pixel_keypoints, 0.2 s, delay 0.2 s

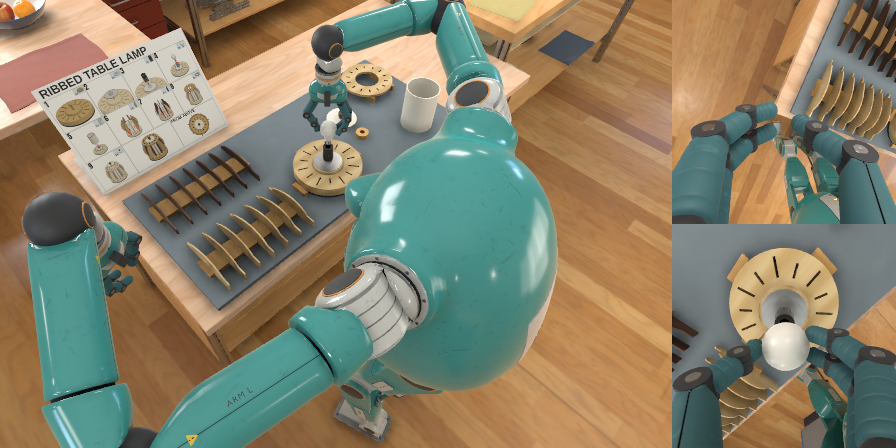R -21 -250 1129, -2 59 81, 100 3 0, 37, tips 0 -27 145, 12 27 146, -12 27 147. L -358 76 746, -11 34 94, 41 -84 35, 12, tips 0 15 146, 12 -14 147, -12 -14 147. Base. Camera 953, 2 -59 -81

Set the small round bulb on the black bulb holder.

R491298503483355503499355503t500511497i500493498m500492498 L262535500295554499286575501t500500500i500500500m500500500
